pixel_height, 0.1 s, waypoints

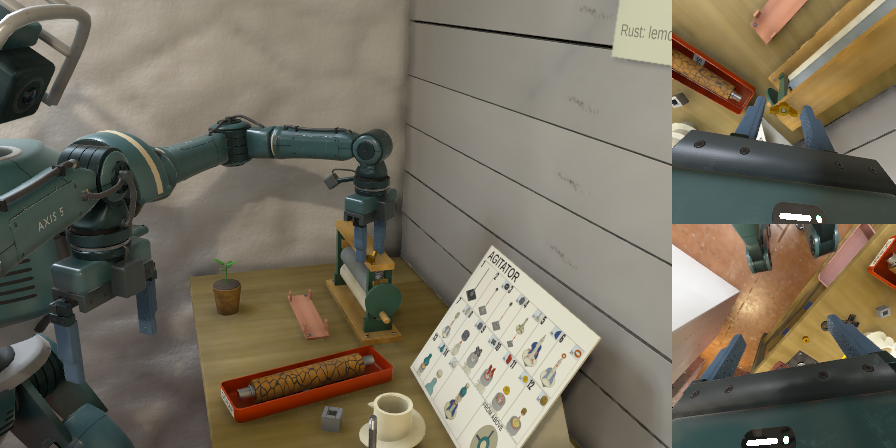R -258 400 691, 0 100 0, 42 0 91, 110. L 71 487 1215, 0 100 0, 64 0 77, 48. Base. Camera 675, 0 33 94, 100 -1 0

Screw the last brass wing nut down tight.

L370251188500499500500 B500500500
